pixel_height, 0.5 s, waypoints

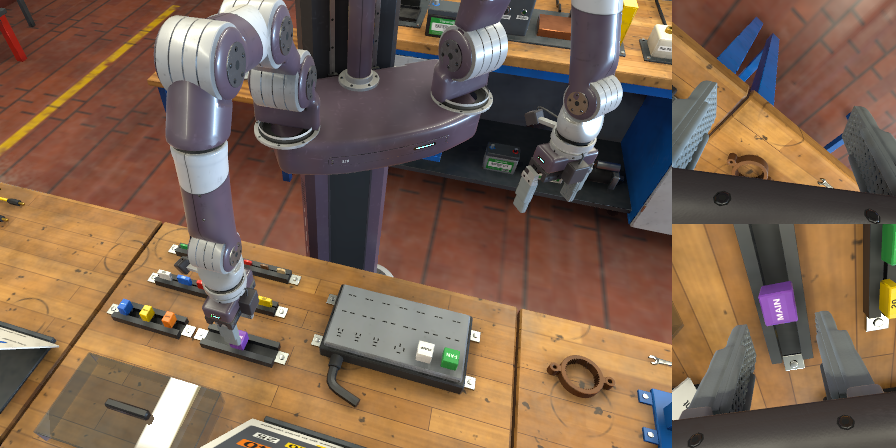R -177 771 442, 1 100 0, 29 0 96, 46. L 402 639 642, 0 100 0, 96 0 29, 94. Base. Camera 855, 0 74 67, 100 0 0

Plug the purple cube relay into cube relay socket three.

R233324084500500501500 L544197216
